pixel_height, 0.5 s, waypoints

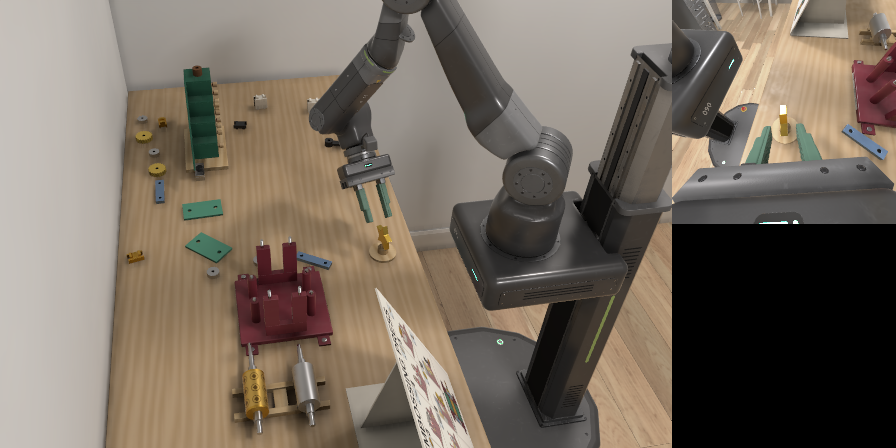R 109 1010 1152, 29 71 -64, -91 0 -41, 34. Base. Camera 1097, 1 67 74, 100 -2 0

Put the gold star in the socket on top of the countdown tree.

R383233056500504500500 B500500500
